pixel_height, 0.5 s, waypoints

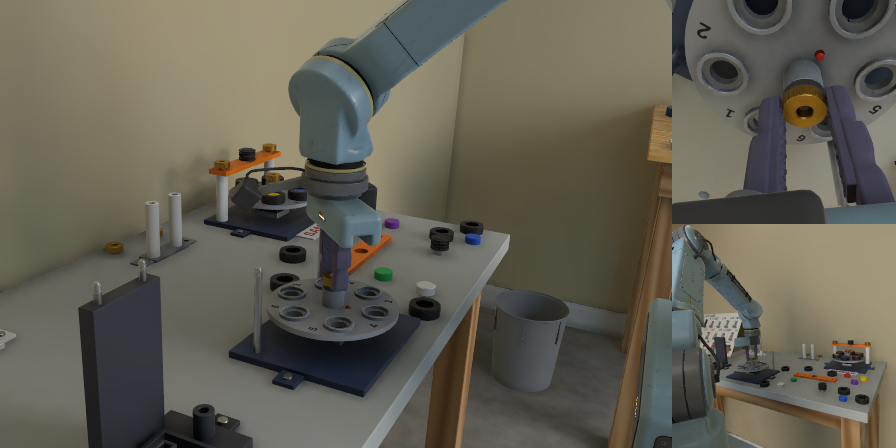R 9 286 691, 0 100 1, 37 1 -93, 23. Base. Camera 367, 2 32 95, 100 -5 0

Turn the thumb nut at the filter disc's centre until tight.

R322269081500425500511 B500500500
